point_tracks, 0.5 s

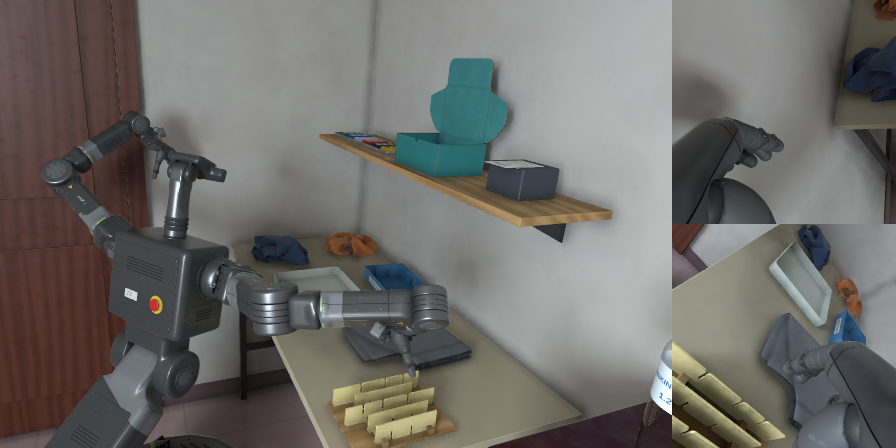R 138 289 1057, 9 88 47, -40 -40 83, 96, tips 15 -12 123, 23 106 124, 6 106 125, -10 40 66, -21 39 60. L -633 -190 1787, -5 95 31, -51 24 -83, 96, tips 15 12 123, 21 -106 124, 4 -106 125, -13 -107 122, -28 -104 102. Base. Camera 1566, 5 -95 -31
0: (395.0, 310.1, 1.001)
1: (410.6, 370.0, 1.009)
2: (384.3, 337.4, 1.105)
3: (0.015, -0.012, 0.123)
4: (0.023, 0.106, 0.124)
5: (0.006, 0.106, 0.125)
6: (-0.010, 0.040, 0.066)
7: (-0.021, 0.039, 0.060)
10: (164.5, 140.5, 1.750)
11: (153.8, 175.0, 1.739)
12: (178.6, 170.2, 1.835)
13: (0.015, 0.012, 0.123)
14: (0.021, -0.106, 0.124)
15: (0.004, -0.106, 0.125)
16: (-0.013, -0.107, 0.122)
17: (-0.028, -0.104, 0.102)
base: (0.000, 0.000, 0.000)

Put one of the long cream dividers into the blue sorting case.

0: (394.7, 312.3, 1.003)
1: (408.7, 372.7, 1.010)
2: (382.7, 339.8, 1.106)
7: (-0.020, 0.039, 0.060)
10: (164.4, 140.5, 1.750)
11: (153.7, 175.0, 1.739)
12: (178.5, 170.2, 1.835)
